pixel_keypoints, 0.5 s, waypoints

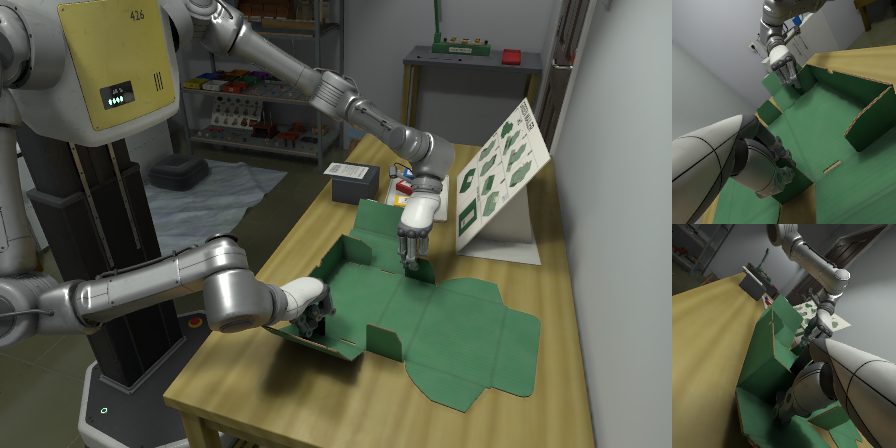R -34 186 849, 32 72 62, 59 -66 46, 0, tips 19 43 122, 19 59 123, 7 48 68, -11 47 60. L 162 80 971, 8 90 43, 40 -43 81, 0, tips 18 -46 132, 26 -58 136, 6 -59 136, -12 -47 60. Base. Camera 1403, 0 -84 -54

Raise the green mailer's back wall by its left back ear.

R456593506477658506483646506t503525487i506476484m500500500r500499500 L547478533567548510565554510t502469484i494520490m499519490r500500500 B500500500
